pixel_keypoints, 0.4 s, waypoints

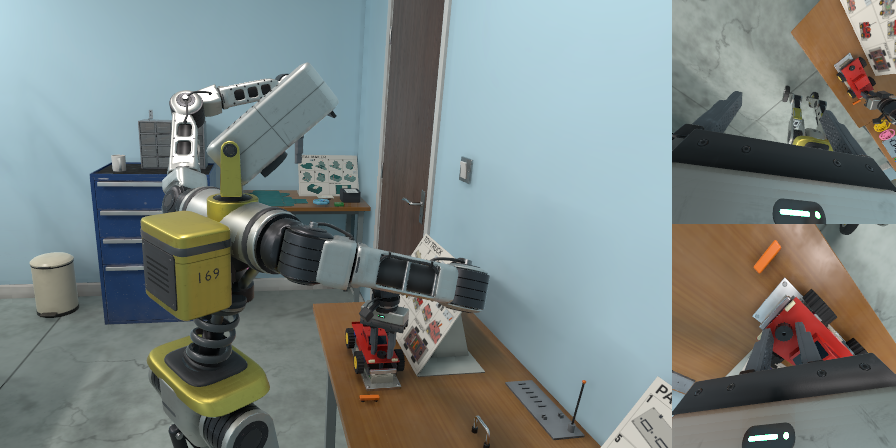R 117 321 1216, -4 96 27, -91 -14 39, 32. L -152 -202 1445, -4 96 27, 69 22 -69, 110. Base. Camera 721, 4 -96 -27

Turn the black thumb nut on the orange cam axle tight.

R548623500553683519536691481 L449338499 B500500500
